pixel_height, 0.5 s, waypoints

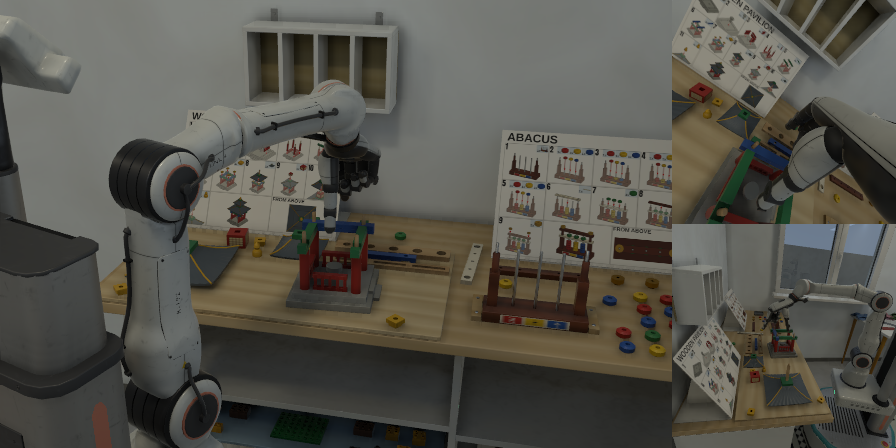R 8 575 1443, 0 100 7, 20 -6 98, 94, tips 22 -14 176, 23 141 178, 8 61 112, -14 57 94, -30 55 85. Base. Camera 751, 0 39 92, 100 -1 0

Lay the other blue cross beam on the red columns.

R338204180500500500487t500511501i499491499m501501493r500500500l500500500
